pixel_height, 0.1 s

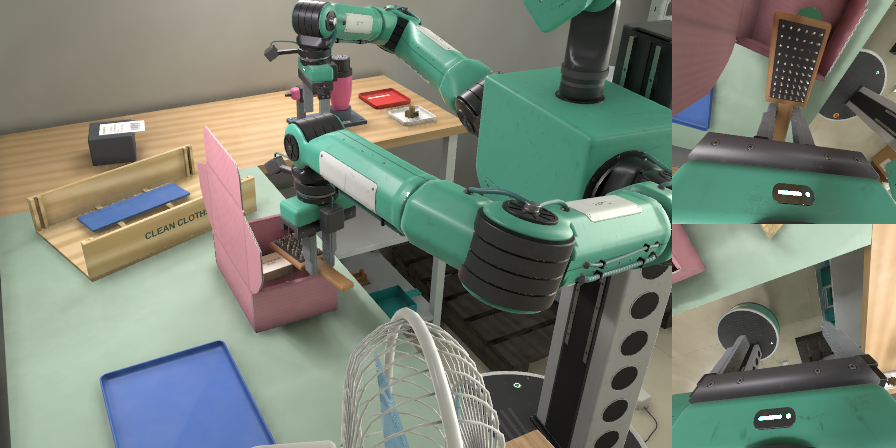R -46 526 1370, 0 100 0, -31 0 95, 110. L -29 585 881, 1 100 0, 79 -1 62, 23. Base. Camera 733, 0 50 86, 100 1 0

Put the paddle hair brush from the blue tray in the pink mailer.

R315115207500500500500 L307249138501499500477 B500500500
